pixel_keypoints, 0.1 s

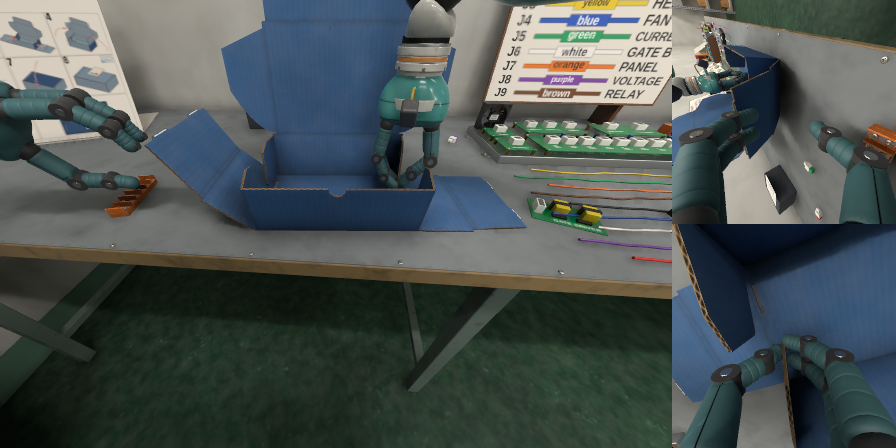R 104 -75 374, 0 77 64, -96 -18 22, 0, tips 0 -7 144, 12 6 146, -12 8 146. L -271 -82 289, 81 24 53, -55 60 57, 55, tips 0 37 145, 12 -36 146, -12 -35 146. Base. Head 0 42. Camera 1023, 0 -74 -67

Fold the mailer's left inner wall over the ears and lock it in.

R570320538562440515551437521t500518490i500487493m500484493 L142335501290437505291366496t500500500i500500500m500500500 B500500500 E500500
